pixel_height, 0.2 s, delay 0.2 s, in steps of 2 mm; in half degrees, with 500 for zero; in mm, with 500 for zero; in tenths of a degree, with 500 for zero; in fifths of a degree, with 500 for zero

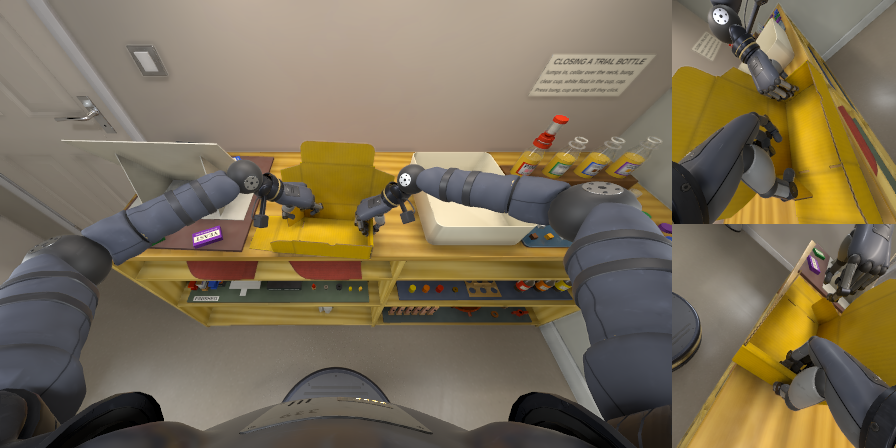R 104 584 434, 10 99 0, -99 10 8, 3, tips 16 35 123, 23 54 125, 4 54 124, -12 54 120, -27 52 109. L -97 521 443, -3 98 22, -98 2 -22, 28, tips 15 -17 111, 16 -76 111, 6 -44 72, -10 -40 64, -21 -39 58. Base. Head 0 52. Camera 1460, 0 78 62, 100 0 0

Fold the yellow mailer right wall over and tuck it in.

R368231436500500500497t502534483i497484493m500490495r500498499l500499500 L291206465510527507506t500504499i500495500m500500502r500500502l500500502 B500500500 E500500
